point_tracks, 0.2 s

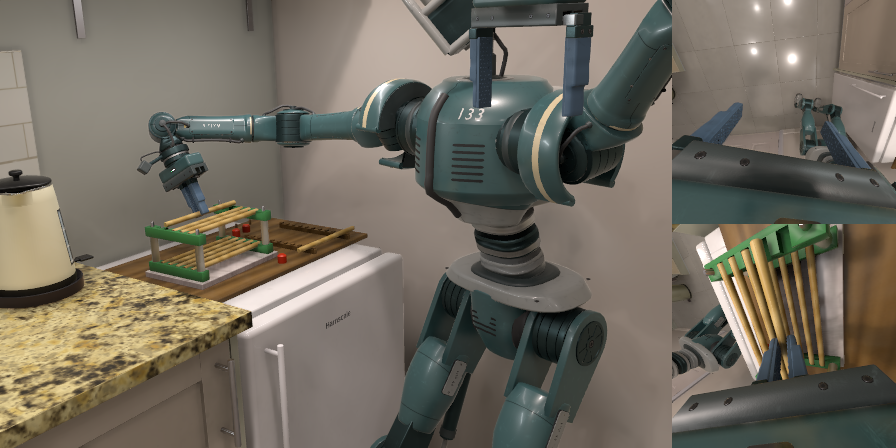R -309 -31 1617, 42 91 -2, -71 34 61, 11. L 195 -128 733, 4 96 27, -56 -20 81, 110. Base. Camera 535, -4 -96 -27
0: (177.6, 161.9, 1.619)
1: (203.5, 207.1, 1.608)
2: (195.5, 211.9, 1.626)
10: (527.4, -23.9, 0.701)
11: (478.2, 95.2, 0.786)
12: (575.8, 102.9, 0.681)
base: (0.000, 0.000, 0.000)

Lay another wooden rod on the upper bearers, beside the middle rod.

0: (177.8, 165.8, 1.621)
1: (203.3, 211.3, 1.610)
2: (196.0, 215.6, 1.627)
10: (527.5, -24.2, 0.701)
11: (478.3, 94.9, 0.786)
12: (575.8, 102.6, 0.681)
